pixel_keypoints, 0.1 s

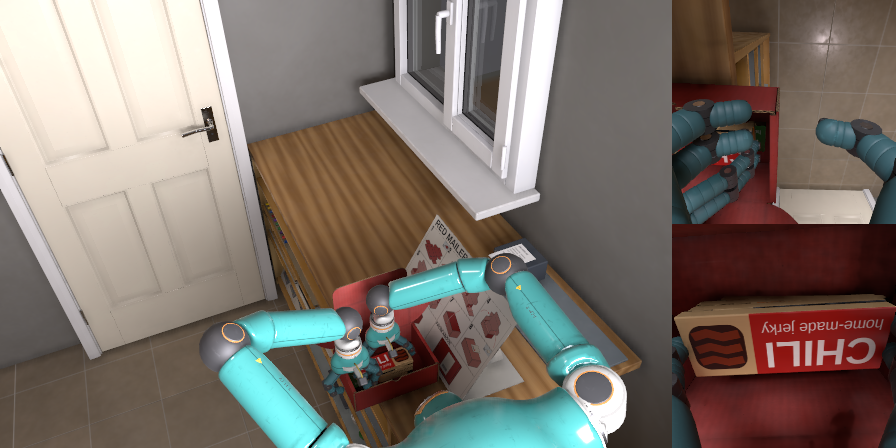R 125 359 1643, 8 76 65, -94 28 -21, 126, tips 0 -80 143, 12 82 141, -12 82 142. L 40 392 1501, 8 76 64, -94 28 -21, 42, tips 0 30 129, 12 -29 131, -12 -29 131. Base. Camera 1389, -8 -77 -64

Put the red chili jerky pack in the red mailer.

R545660502572691502521718502t500509504i500494503m500491504 L512696500505748500527737499t500499500i500500500m500500500 B500500500
